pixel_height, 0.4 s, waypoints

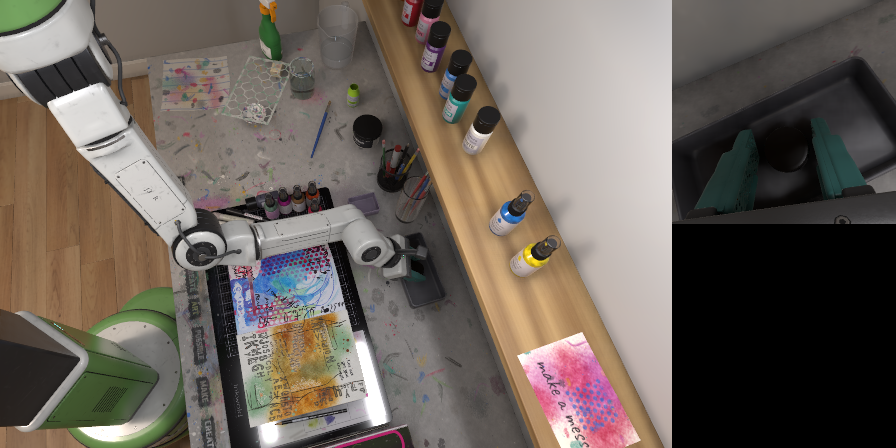R 228 1041 334, 66 75 0, 0 0 -100, 45. Camera 1075, 2 92 40, 100 -2 0

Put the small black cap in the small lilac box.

R417267034500500500484
